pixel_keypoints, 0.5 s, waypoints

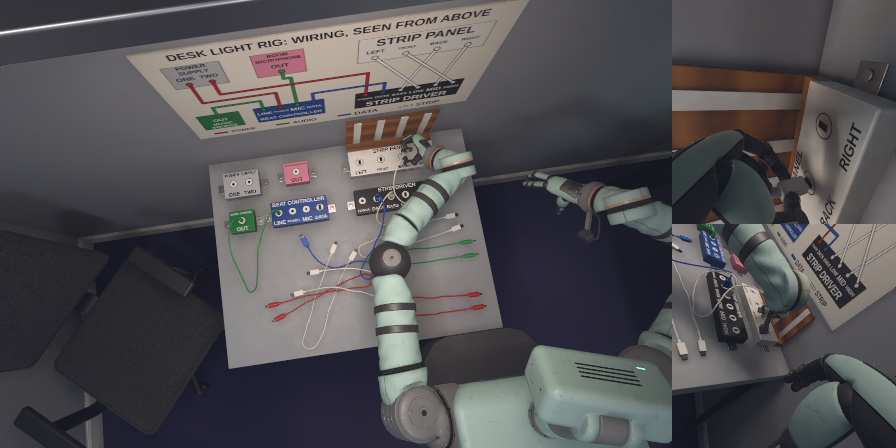R 493 -65 992, 1 17 99, -69 -72 13, 81, tips 13 -10 103, 18 89 104, 3 90 105. L 179 -193 1147, -60 22 77, 15 98 -16, 5, tips 15 -25 90, 17 -48 92, 5 -37 58. Base. Camera 1150, -2 -17 -99

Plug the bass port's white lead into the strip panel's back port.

R732438500t500500500i500500500m500500500 L597371502564400502563391501t502478487i503522483m500500496 B500500500
